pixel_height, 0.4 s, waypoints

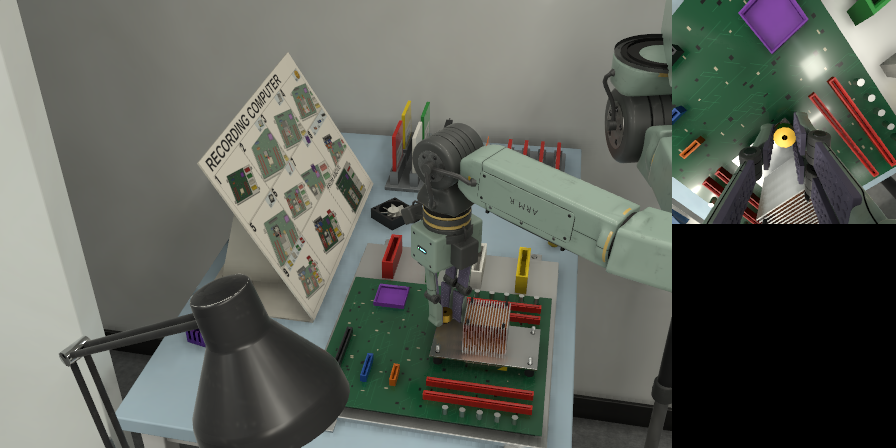R 115 746 928, 0 100 0, 82 0 57, 19. Base. Camera 809, -3 54 84, 100 5 0

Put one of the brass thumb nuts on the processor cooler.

R444308062500495500510 B500500500
